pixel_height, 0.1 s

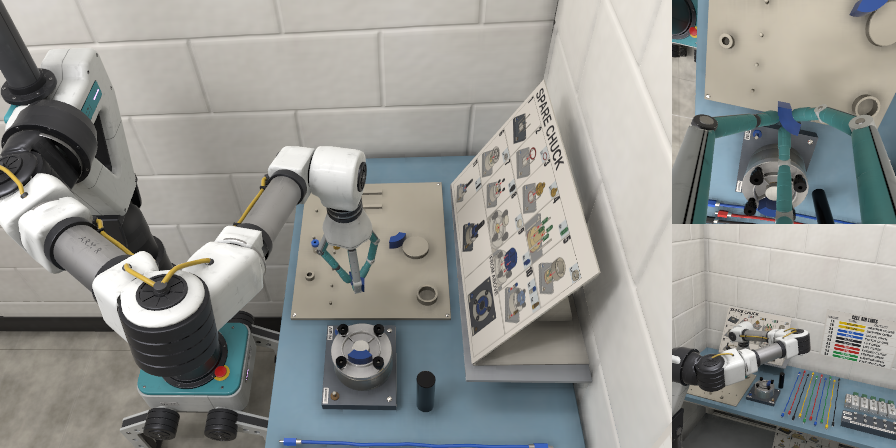R -56 979 686, 1 100 0, 94 0 -35, 14, tips 0 -12 198, 14 8 199, -10 6 199. Base. Camera 1073, -7 76 64, 100 9 0

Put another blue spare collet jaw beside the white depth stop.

R349295108499537501486t500505498i488493496m509497497 B500500500
